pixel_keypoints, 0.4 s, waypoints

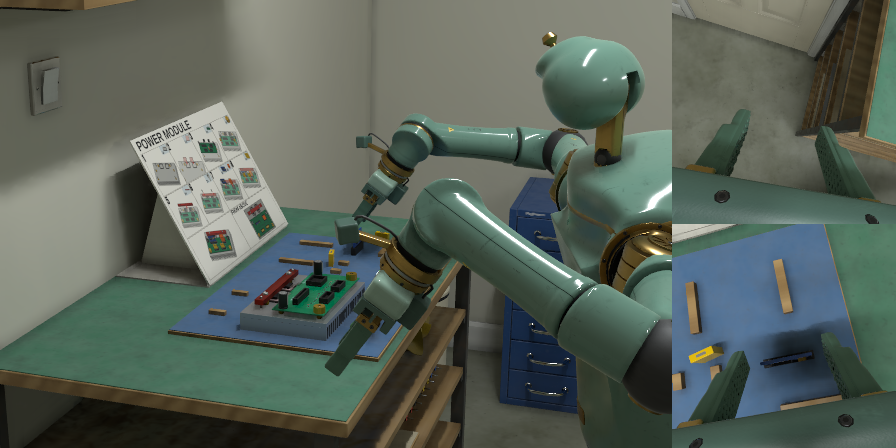R 44 -9 2229, -52 75 40, 31 -27 91, 66. L 10 150 1317, -54 76 36, 24 -27 93, 60. Camera 702, 1 -96 -29

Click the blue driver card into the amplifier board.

R554437503515515503527498503 L565576500
